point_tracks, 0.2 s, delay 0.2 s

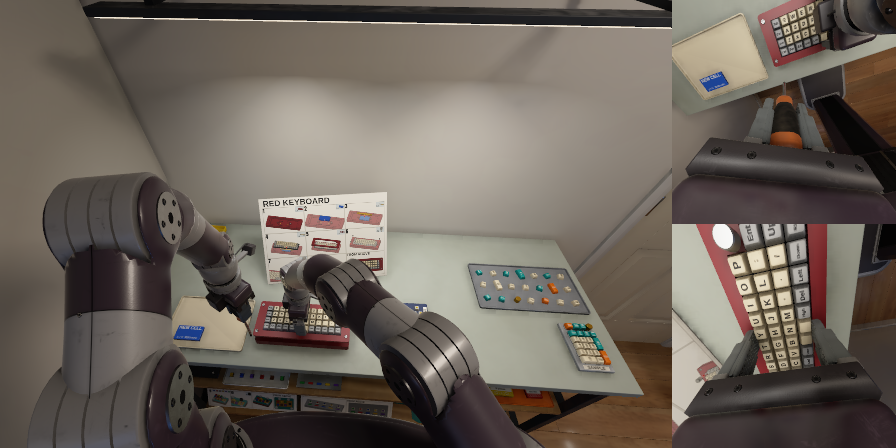R -97 280 901, 0 70 71, -7 71 -70, 74. L -228 205 717, 0 70 71, 84 39 -38, 30. Base. Head 4 45. Camera 1769, 0 -70 -71
0: (298.5, 295.9, 0.816)
1: (304.3, 303.1, 0.934)
2: (299.8, 332.7, 0.868)
10: (225.3, 281.4, 0.631)
11: (246.2, 315.4, 0.707)
12: (231.0, 304.8, 0.727)
base: (0.000, 0.000, 0.000)
head: (0.062, 0.793)

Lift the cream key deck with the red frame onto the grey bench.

0: (308.1, 290.4, 0.800)
1: (313.3, 299.9, 0.915)
2: (308.1, 326.4, 0.857)
10: (225.3, 281.5, 0.631)
11: (241.5, 312.3, 0.712)
12: (235.4, 308.1, 0.720)
